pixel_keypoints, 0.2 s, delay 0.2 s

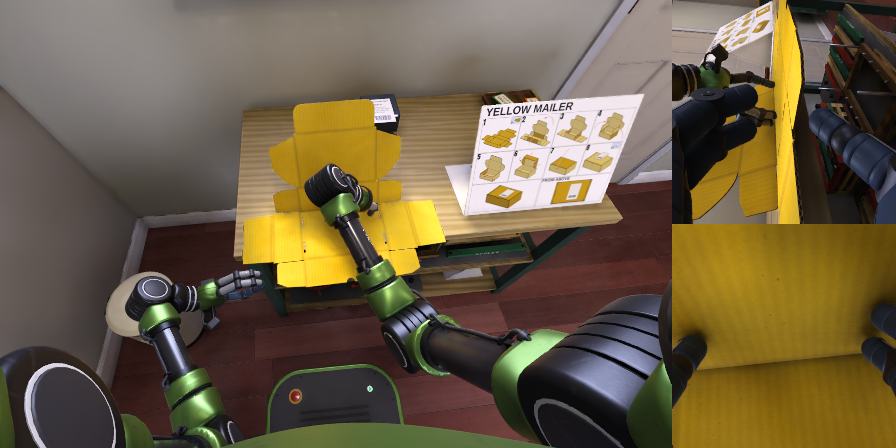R 41 -28 880, -5 26 96, -99 8 -7, 100, tips 0 -59 146, 12 60 145, -12 57 147. L -195 148 775, 95 -23 23, -8 53 84, 32, tips 0 25 144, 12 -25 146, -12 -25 146. Base. Head -5 59. Camera 760, 0 -52 -86

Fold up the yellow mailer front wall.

R517468515532485512494490515t500500500i500497502m500500500 L404607534452593529451584539t500499501i500501500m500501500 B500500500
